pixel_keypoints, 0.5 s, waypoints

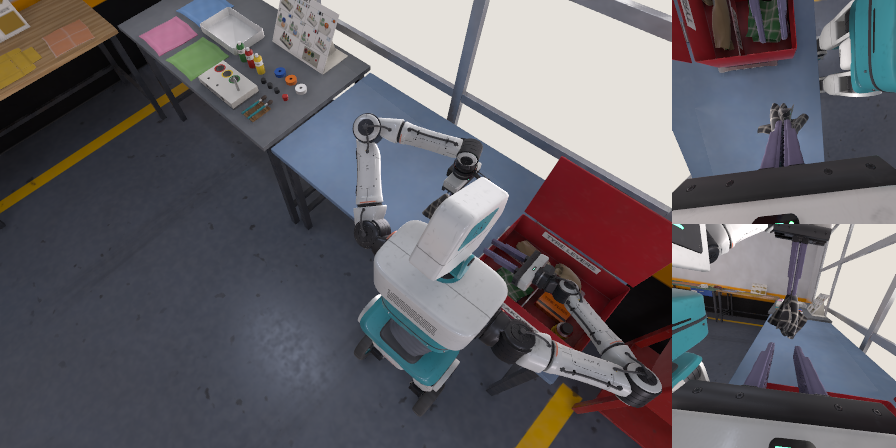R 531 79 1370, -67 -50 54, 71 -64 29, 36. L 399 -77 1360, 8 49 87, -71 64 -29, 3. Base. Camera 1489, -8 -48 -87

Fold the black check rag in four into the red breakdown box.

L622434500613469499619461501 B500500500
